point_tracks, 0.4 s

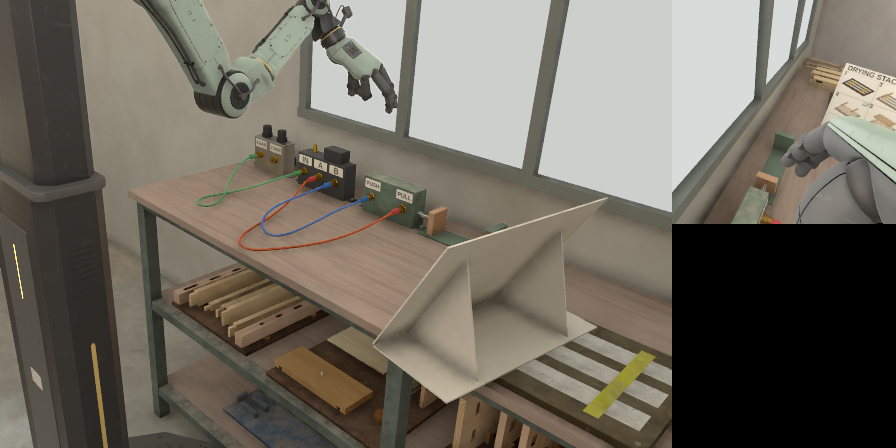R 88 -320 1634, 20 70 68, 70 38 -60, 115, tips 19 -12 148, 31 124 149, 8 124 150, -13 49 79. Base. Camera 694, 5 -91 -40
0: (361.8, 54.8, 1.552)
1: (350.8, 89.8, 1.675)
2: (390.1, 103.8, 1.593)
3: (0.019, -0.012, 0.148)
4: (0.031, 0.124, 0.149)
5: (0.008, 0.124, 0.150)
6: (-0.013, 0.049, 0.079)
base: (0.000, 0.000, 0.000)

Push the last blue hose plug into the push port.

0: (377.5, 57.6, 1.480)
1: (370.0, 94.9, 1.593)
2: (400.2, 107.1, 1.533)
3: (0.020, 0.009, 0.149)
4: (0.031, 0.105, 0.150)
5: (0.008, 0.105, 0.150)
